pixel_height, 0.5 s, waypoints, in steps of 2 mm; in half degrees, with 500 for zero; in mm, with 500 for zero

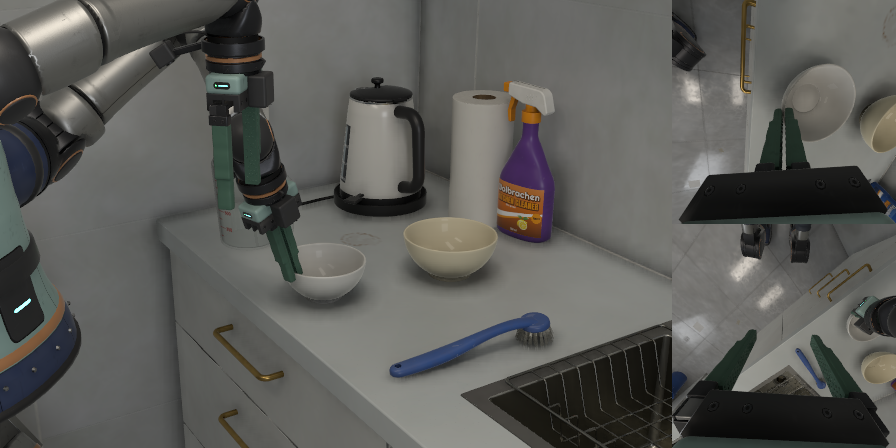R -115 353 1031, 0 100 0, 25 0 97, 80. L -69 562 1255, 22 95 21, 66 -31 68, 3. Camera 1425, 0 36 93, 100 1 0

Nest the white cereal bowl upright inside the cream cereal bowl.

R239185536 L305225465500500499497
